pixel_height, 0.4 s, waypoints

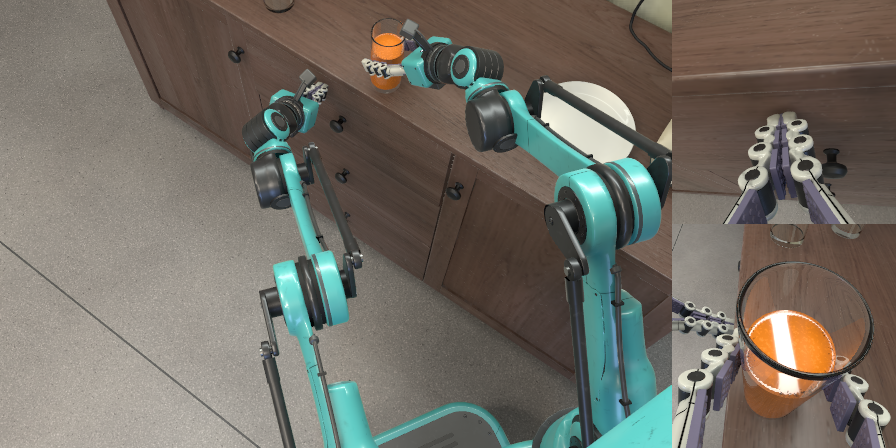R 63 1145 860, -54 61 58, 73 0 68, 61. L -64 1275 870, 34 59 74, 91 0 -42, 0. Camera 1465, -2 91 41, 100 2 0

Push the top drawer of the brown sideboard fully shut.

R383054320500500500494 L323085192501500500500
